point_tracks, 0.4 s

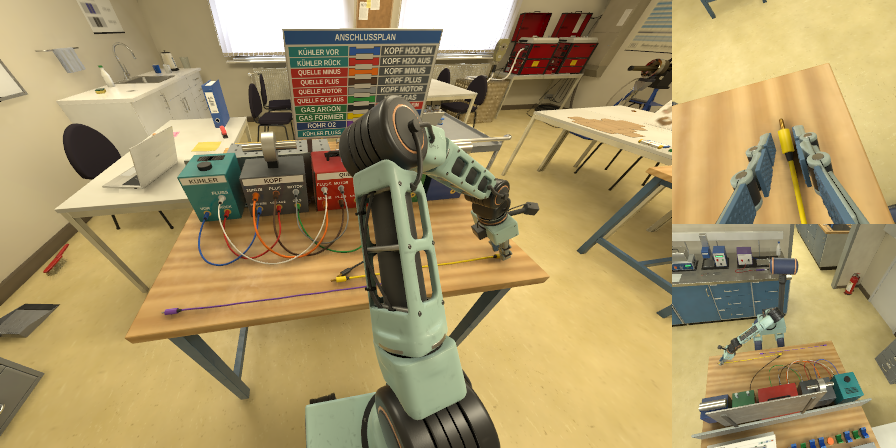R 503 80 684, 57 55 61, 16 65 -74, 25. Base. Head -9 41. Camera 547, 0 -75 -66
0: (494.4, 228.0, 0.611)
1: (494.6, 243.9, 0.701)
2: (504.9, 254.8, 0.668)
base: (0.000, 0.000, 0.000)
head: (-0.151, 0.720)

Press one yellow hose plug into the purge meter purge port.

0: (492.6, 230.5, 0.617)
1: (492.9, 245.9, 0.707)
2: (503.1, 256.8, 0.674)
head: (-0.148, 0.720)
